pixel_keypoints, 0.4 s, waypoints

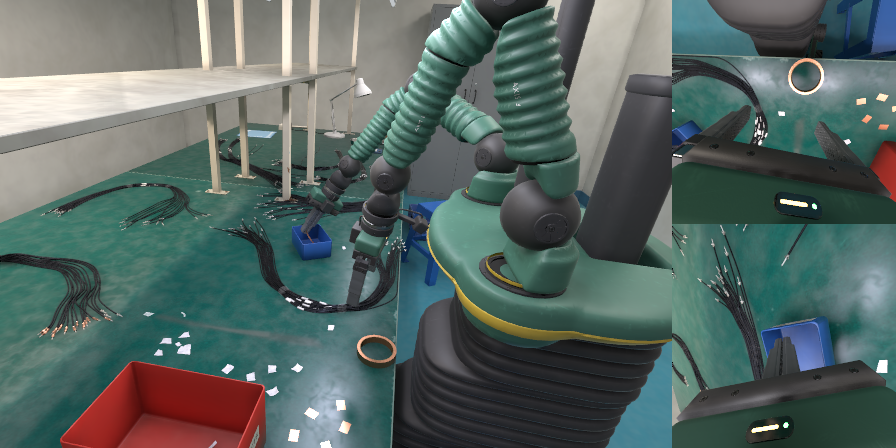R -103 18 1294, -56 77 30, 78 37 50, 1. L 57 125 823, -15 81 56, -37 48 -80, 110. Base. Camera 1362, 6 -91 -41

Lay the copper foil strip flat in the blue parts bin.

R488479511465517508472522512 L537519500
